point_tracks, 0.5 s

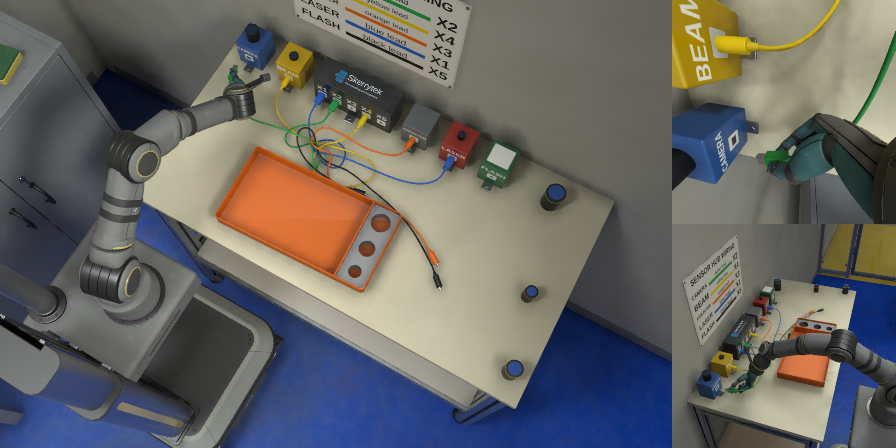R -261 -377 1811, -32 -81 50, 4 51 86, 4, tips 13 26 105, 14 49 106, 6 37 53. Base. Camera 1619, -3 -34 -94
0: (244.4, 109.3, 1.751)
1: (231.6, 71.5, 1.800)
2: (233.2, 78.1, 1.821)
3: (0.013, 0.026, 0.105)
4: (0.014, 0.049, 0.106)
5: (0.006, 0.037, 0.053)
base: (0.000, 0.000, 0.000)

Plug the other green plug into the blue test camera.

0: (252.9, 104.0, 1.773)
1: (240.3, 66.9, 1.822)
2: (241.4, 72.2, 1.840)
3: (0.013, 0.035, 0.102)
4: (0.014, 0.041, 0.102)
5: (0.006, 0.038, 0.053)
